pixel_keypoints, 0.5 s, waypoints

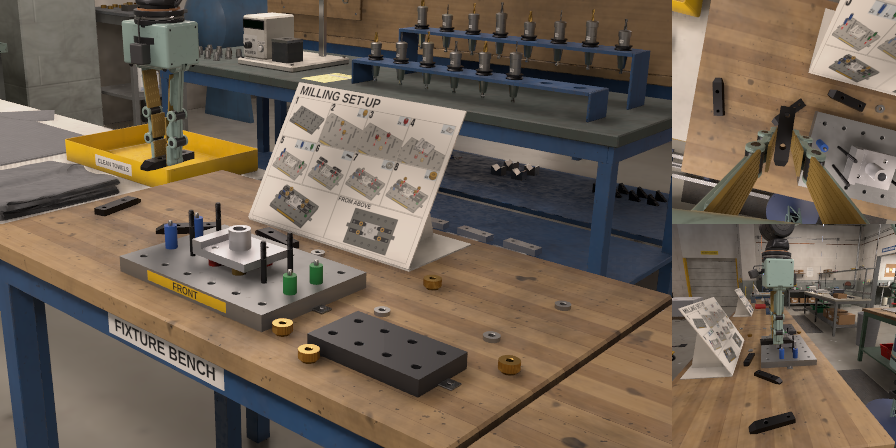R -320 -139 1713, -1 95 33, 80 20 -56, 27. Camera 1436, 1 -95 -32

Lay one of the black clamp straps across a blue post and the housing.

R335304460332402452344402467
